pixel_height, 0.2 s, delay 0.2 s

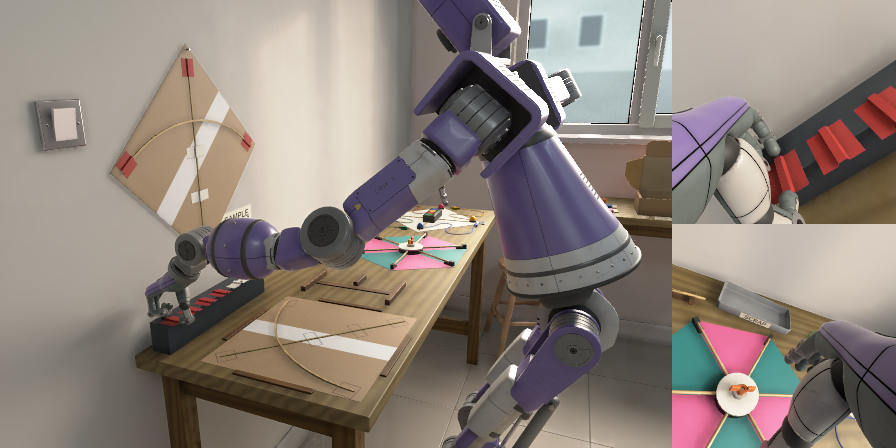R 303 367 1610, 0 100 0, -58 0 82, 96, tips 15 -12 123, 21 106 124, 4 106 125, -13 107 122. L -368 495 1011, -1 100 0, 91 0 -42, 25, tips 16 -19 106, 17 -74 107, 7 -44 75, -10 -40 66. Base. Camera 561, -1 27 96, 100 2 0

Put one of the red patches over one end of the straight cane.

R431198195i500500500r500500500 L172323064500500499496t500499500i500504500m500500498r500500498 B500500500
